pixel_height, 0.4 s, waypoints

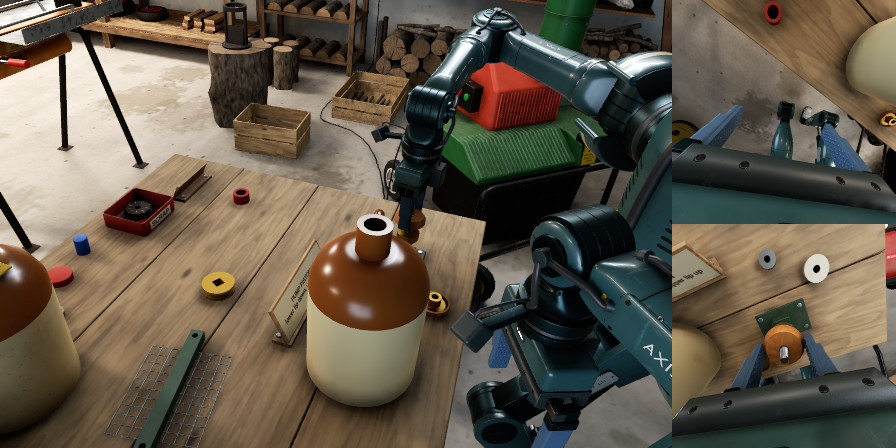R 160 543 791, -1 100 1, 45 -1 89, 53. L 210 465 338, 0 100 0, -7 0 100, 110. Base. Camera 665, 3 58 81, 100 -4 0

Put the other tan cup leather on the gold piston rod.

R408225096500500500498 L517403200 B500500500
